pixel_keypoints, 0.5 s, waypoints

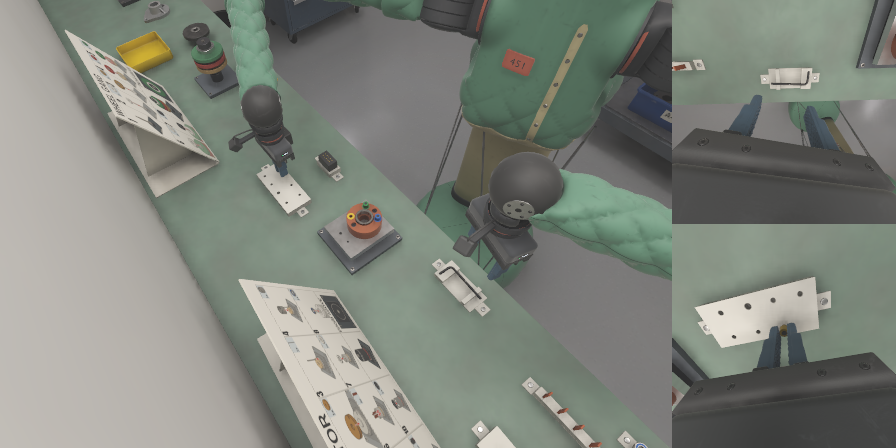R -142 -142 1000, 8 52 85, -58 -67 46, 11. L 263 59 685, 7 52 85, -36 -78 51, 60. Base. Camera 809, -7 -52 -85

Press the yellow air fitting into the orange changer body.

R442342392454403406450396402 L666494500 B500500500
